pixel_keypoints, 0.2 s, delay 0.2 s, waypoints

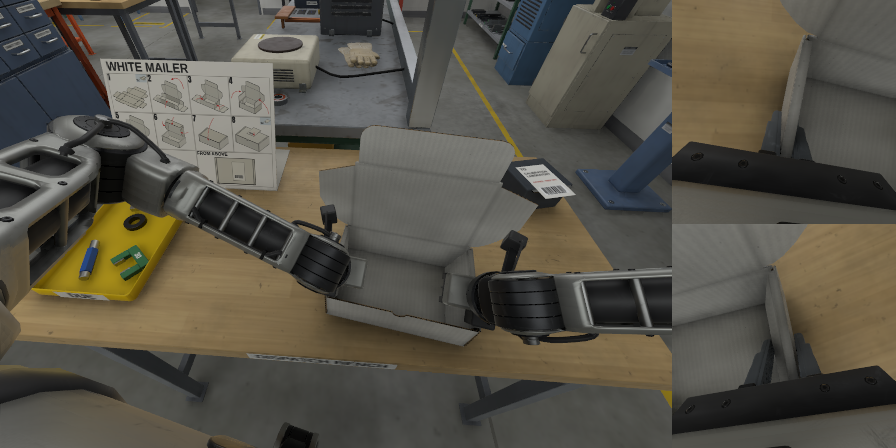R 230 126 506, 12 19 97, 97 19 -15, 28. L 6 92 555, 12 20 97, 97 18 -16, 9. Base. Head 16 49. Camera 1301, 0 -66 -75

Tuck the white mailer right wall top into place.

R654610506621601501632605509 L493568513507571512497569510 B500500500
